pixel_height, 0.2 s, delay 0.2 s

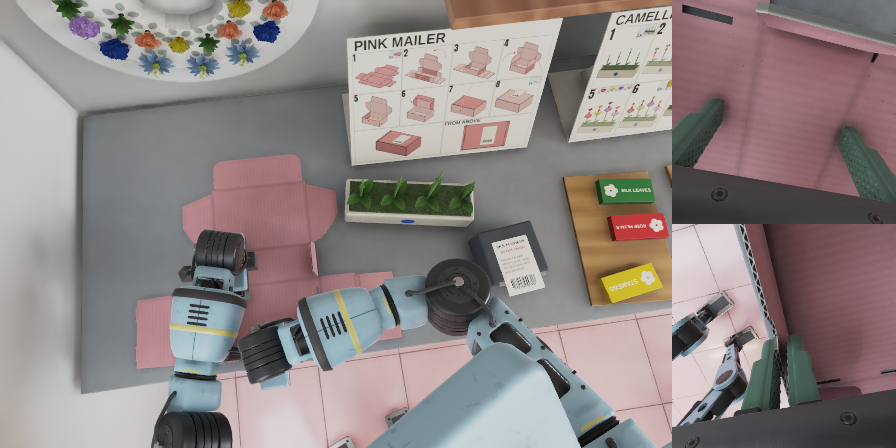R -107 950 0, 0 100 0, -13 0 99, 8. L -198 1000 175, 0 100 0, -11 0 99, 98. Base. Camera 1015, 0 96 27, 100 0 0

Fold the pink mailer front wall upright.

R278353061500500500492 L243272005500500499501 B500500500
